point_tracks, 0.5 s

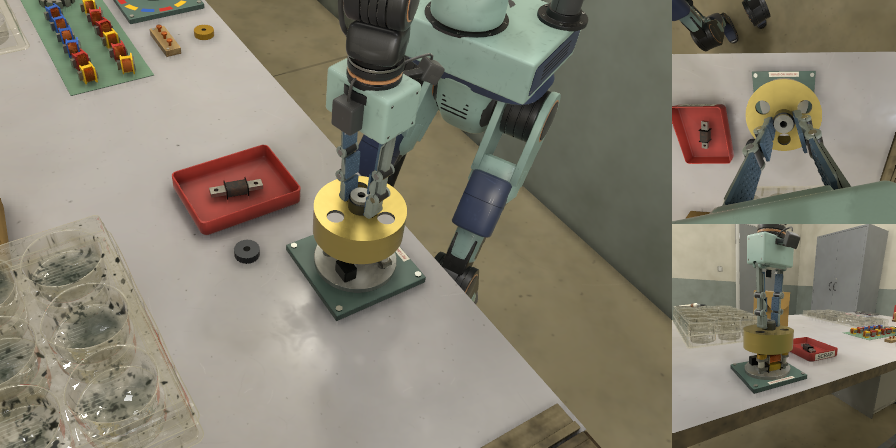R 34 -41 900, -5 70 71, 70 53 -47, 32. Base. Camera 755, 5 -70 -71
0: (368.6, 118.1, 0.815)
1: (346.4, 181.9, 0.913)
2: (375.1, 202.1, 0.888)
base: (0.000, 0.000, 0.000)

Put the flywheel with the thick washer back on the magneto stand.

0: (368.3, 123.7, 0.821)
1: (349.5, 188.7, 0.916)
2: (371.5, 204.4, 0.897)
